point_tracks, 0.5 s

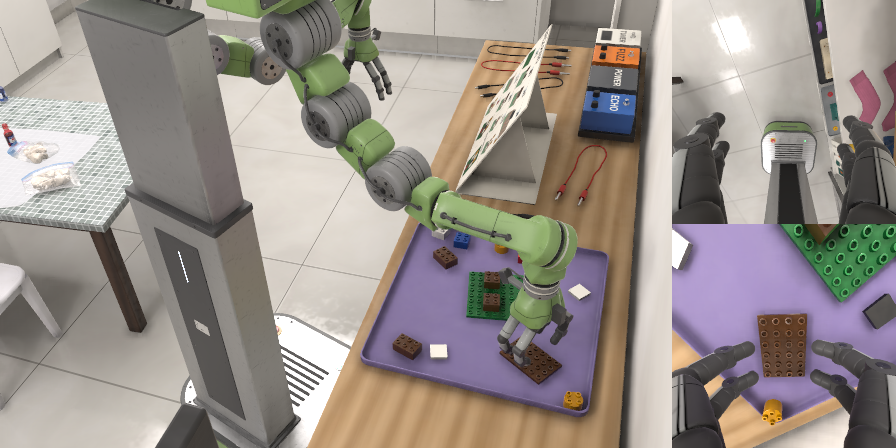R 362 225 1289, 8 77 63, 80 -43 42, 59, tips 18 -38 138, 18 37 138, -18 37 138, -18 -37 138. L 76 -385 1962, 8 77 64, 79 34 -51, 126, tips 18 74 147, 18 -74 147, -18 -74 147, -18 74 147. Base. Camera 1068, -9 -77 -64
0: (537.9, 299.3, 1.213)
1: (516.7, 355.9, 1.272)
2: (546.0, 334.6, 1.305)
3: (0.018, -0.038, 0.138)
4: (0.018, 0.037, 0.138)
5: (-0.018, 0.037, 0.138)
6: (-0.018, -0.037, 0.138)
10: (359.5, 46.0, 1.886)
11: (383.8, 92.0, 1.925)
12: (341.5, 79.7, 2.000)
13: (0.018, 0.074, 0.147)
14: (0.018, -0.074, 0.147)
15: (-0.018, -0.074, 0.147)
16: (-0.018, 0.074, 0.147)
base: (0.000, 0.000, 0.000)

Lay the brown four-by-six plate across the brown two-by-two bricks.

0: (536.4, 306.7, 1.225)
1: (515.4, 362.4, 1.284)
2: (544.6, 341.1, 1.317)
4: (0.018, 0.038, 0.138)
5: (-0.018, 0.038, 0.138)
6: (-0.018, -0.038, 0.138)
10: (359.6, 46.1, 1.886)
11: (383.8, 92.1, 1.925)
12: (341.5, 79.7, 1.999)
